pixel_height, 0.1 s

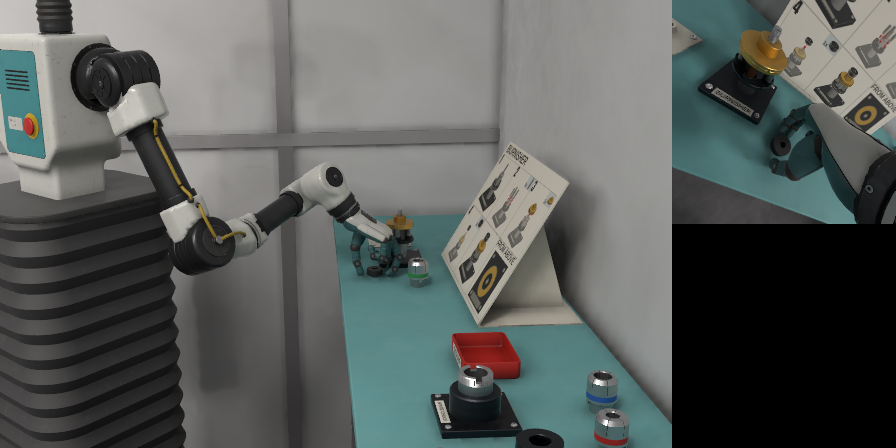R 73 562 1659, 0 100 0, 100 0 0, 44, tips 15 17 124, 24 76 125, 6 76 125, -10 41 65, -21 39 59. Base. Camera 578, 0 27 96, 100 2 0

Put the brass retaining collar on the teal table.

R374267020500500500501t500500500i500500500m500500500r500500500l500500500 B500500500
